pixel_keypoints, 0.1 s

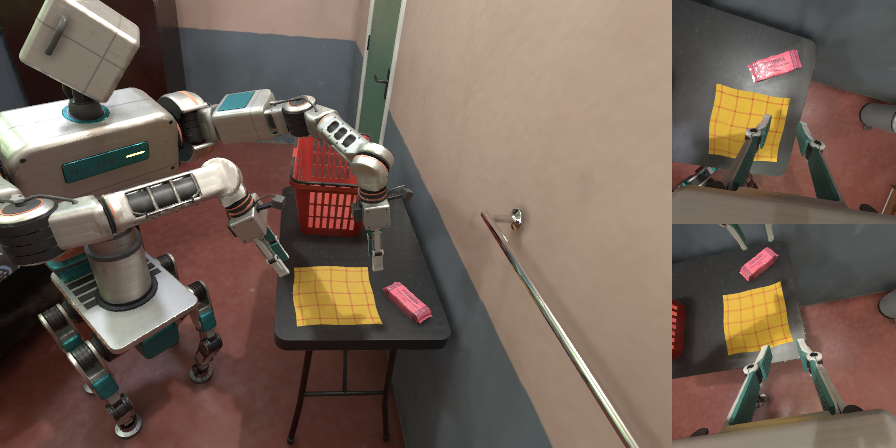R -135 93 1015, 41 72 57, 10 58 -81, 44. L 102 86 1059, 8 84 54, 11 53 -84, 44. Camera 896, 9 -81 -58

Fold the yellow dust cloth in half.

R428533536449572529449593542 L540523526541586536537568519
